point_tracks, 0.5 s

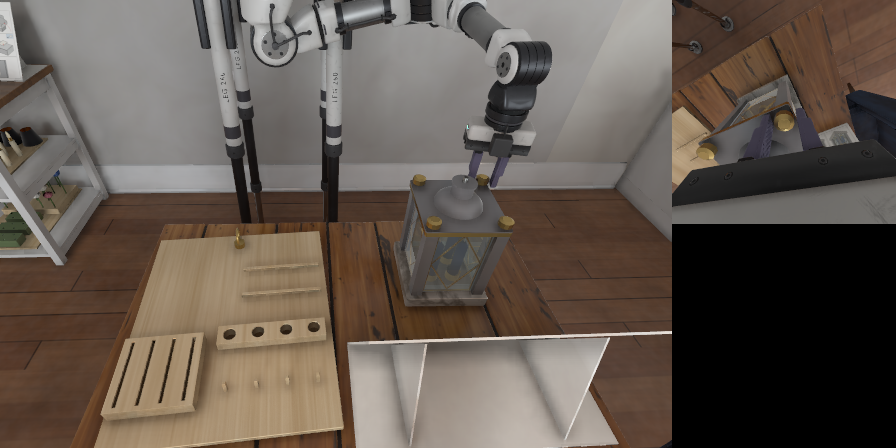R 294 -90 744, -3 74 67, 98 14 -11, 33. Base. Camera 646, 3 -74 -67
0: (501.1, 122.6, 0.664)
1: (468.1, 176.3, 0.747)
2: (495.3, 179.6, 0.741)
base: (0.000, 0.000, 0.000)

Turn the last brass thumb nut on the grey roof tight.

0: (501.1, 122.6, 0.663)
1: (476.4, 177.2, 0.745)
2: (486.8, 178.7, 0.742)
